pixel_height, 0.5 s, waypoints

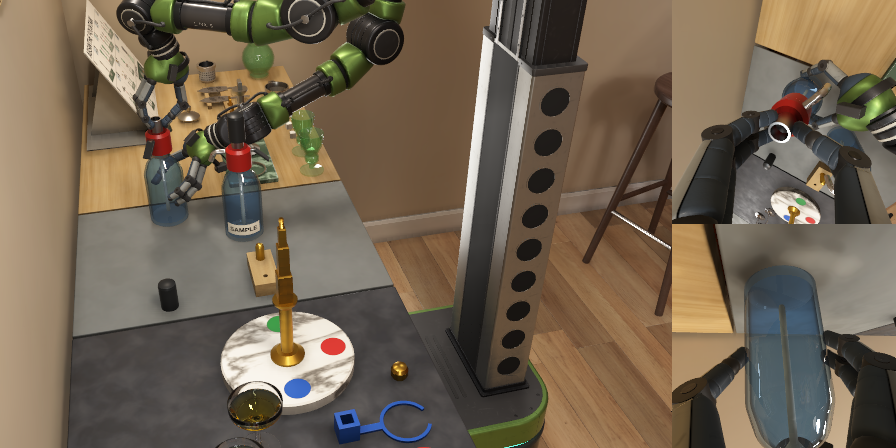R -373 874 1418, -65 59 -49, 60 0 -80, 76, tips 0 -45 145, 12 48 147, -12 47 147. L -371 708 1414, -27 95 -14, 84 30 46, 15, tips 0 17 144, 12 -15 146, -12 -16 146. Base. Camera 951, 0 57 82, 100 0 0

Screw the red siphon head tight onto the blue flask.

R166186078499500500485t500529495i500474497m500474497 L156120244500649500485t500480491i500515494m500518492 B500500500
